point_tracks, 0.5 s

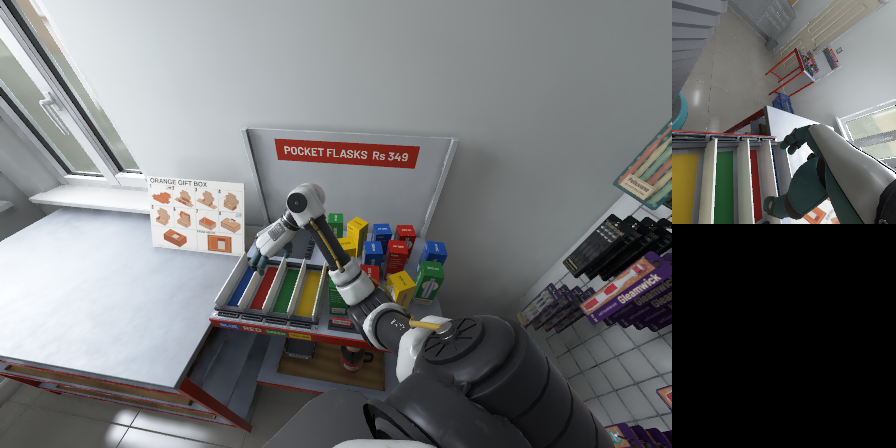R -178 109 641, -23 63 74, -74 39 -55, 70, tips 15 4 124, 24 89 126, 6 89 125, -10 40 66, -21 39 59. Base. Head -40 40. Camera 674, 0 -76 -65
0: (273.9, 236.7, 0.552)
1: (286.4, 254.0, 0.666)
2: (258.3, 269.1, 0.616)
3: (0.015, 0.004, 0.124)
4: (0.024, 0.089, 0.126)
5: (0.006, 0.089, 0.125)
6: (-0.010, 0.040, 0.066)
7: (-0.021, 0.039, 0.059)
base: (0.000, 0.000, 0.000)
head: (-0.697, 0.701)

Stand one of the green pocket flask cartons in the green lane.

0: (332.6, 242.1, 0.536)
1: (324.8, 257.4, 0.650)
2: (312.7, 281.8, 0.583)
head: (-0.695, 0.701)
